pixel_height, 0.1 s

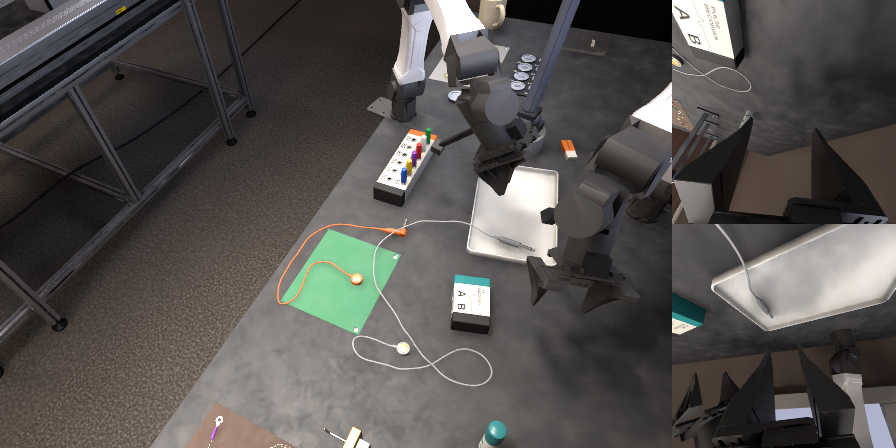R 267 669 646, 55 76 -35, 48 5 87, 34. L 299 673 388, -17 84 -51, 98 9 -18, 75. Camera 792, -6 76 65, 100 8 0

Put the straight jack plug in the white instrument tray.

done
